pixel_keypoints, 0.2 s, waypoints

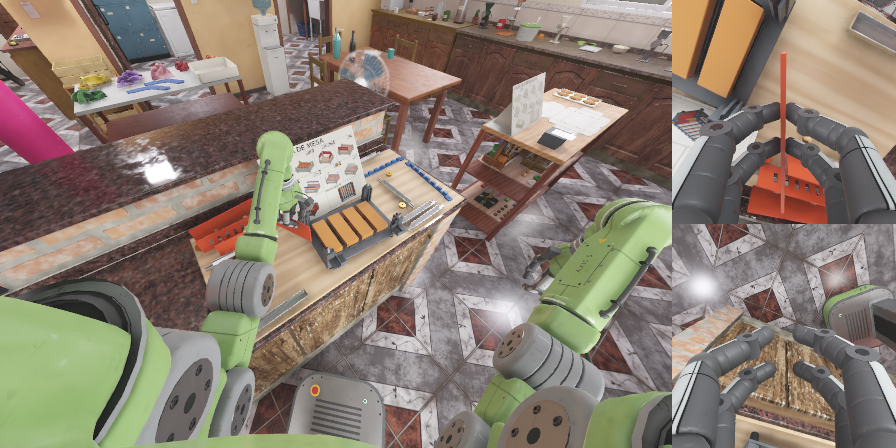R 523 156 586, 0 63 78, -49 68 -55, 16, tips 18 -16 147, 18 16 147, -18 16 147, -18 -16 147. L -138 -9 710, 1 64 77, -53 65 -54, 0, tips 18 6 146, 18 -8 146, -18 -7 146, -18 6 146. Base. Camera 1668, 0 -63 -78

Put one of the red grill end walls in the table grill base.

R735553500697581496697594504t500500500i500500500m500500500r500500500 L463448489466493492471488489t500476484i500536475m500536474r500465474 B500500500
